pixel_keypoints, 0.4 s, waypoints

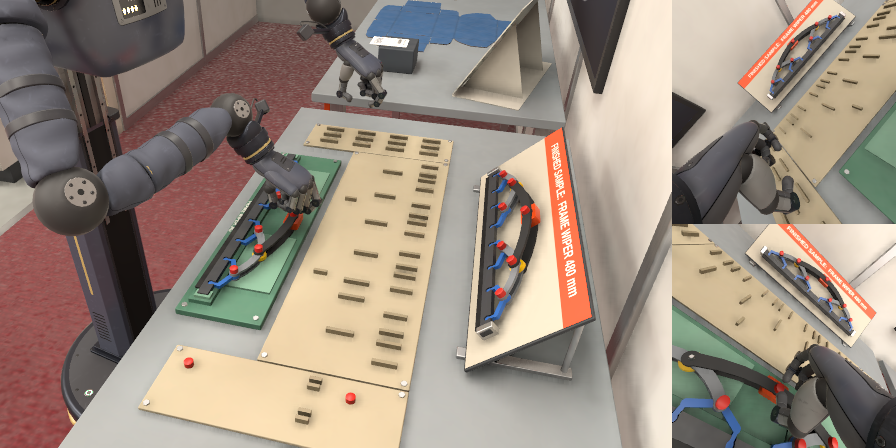R -80 -18 1101, -3 82 58, 97 16 -18, 7, tips 18 30 107, 19 60 108, 7 45 63, -10 43 56, -22 42 51. L 53 -261 1288, -1 81 58, -86 -31 41, 25, tips 16 -20 106, 16 -75 108, 7 -44 74, -10 -40 65, -21 -39 59. Camera 658, 2 -81 -58

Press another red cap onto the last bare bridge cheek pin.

R471443378462530386481536385t500498500i499505500m500499511r500497509l501497509 L525243500513319501533327499t501500500i501501500m500500500r500499500l500500500
